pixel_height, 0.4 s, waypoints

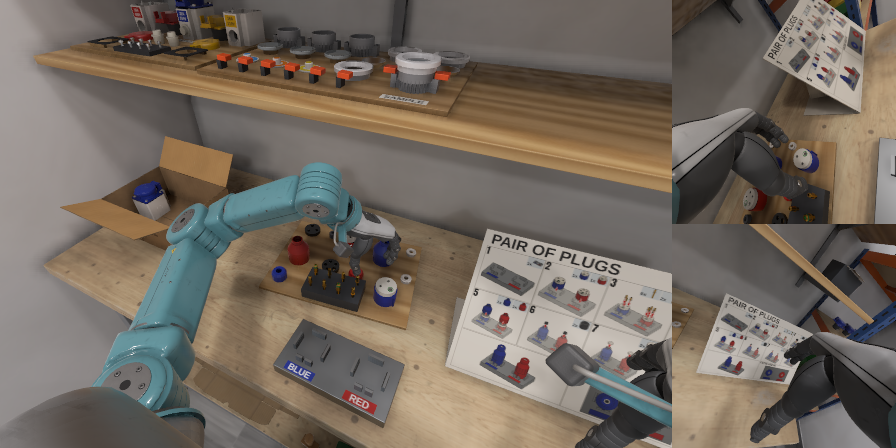R 266 326 121, 1 99 14, 80 -10 60, 96, tips 15 -12 123, 21 106 124, 4 106 125. L 73 478 442, -1 100 -1, -89 -1 -45, 60, tips 15 -12 125, 21 -85 126, 4 -89 125. Base. Camera 668, 0 65 76, 100 0 0

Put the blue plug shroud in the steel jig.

R618404342 L387277085501513499505t500505500i500498500m500502500 B500500500
